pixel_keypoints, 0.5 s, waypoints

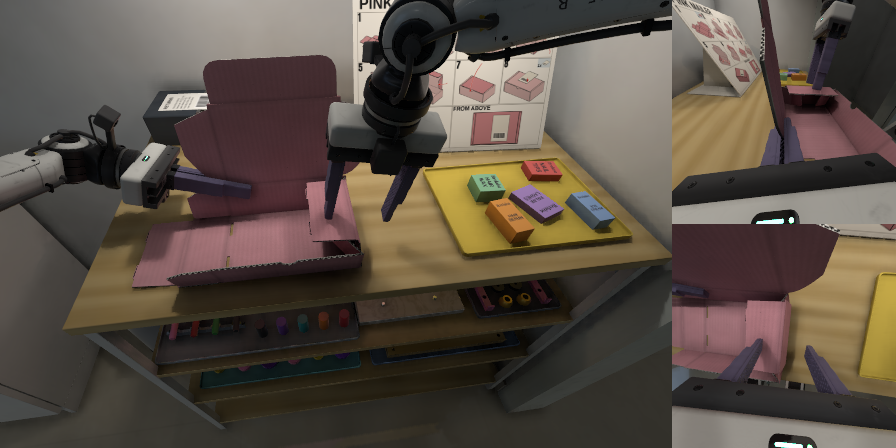R 34 -21 482, -15 57 81, 99 4 16, 79. L -158 -60 548, 95 15 26, 13 59 -80, 3. Head -8 48. Camera 422, 0 -67 -74

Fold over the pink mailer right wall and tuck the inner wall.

R550399502493484495554502482 L333428502407452506409445498 E500500
